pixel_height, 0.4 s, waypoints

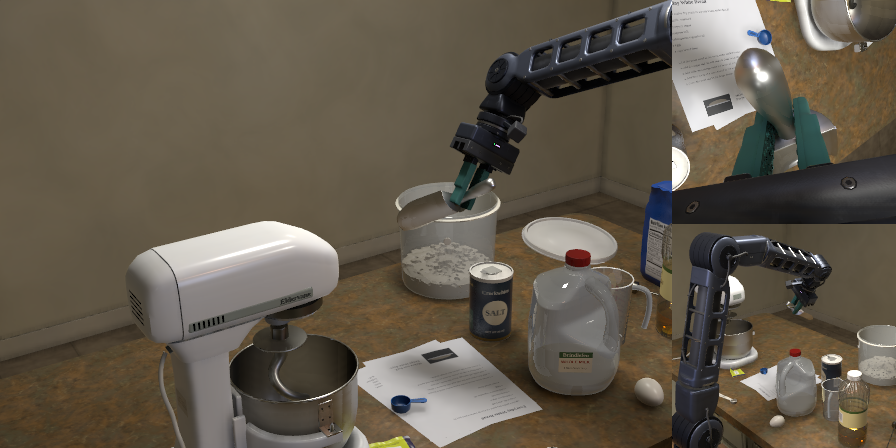R 194 552 1449, -44 83 -34, -75 -55 -37, 17. Camera 891, -2 38 93, 100 4 0

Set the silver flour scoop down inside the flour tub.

R452166338503539473483
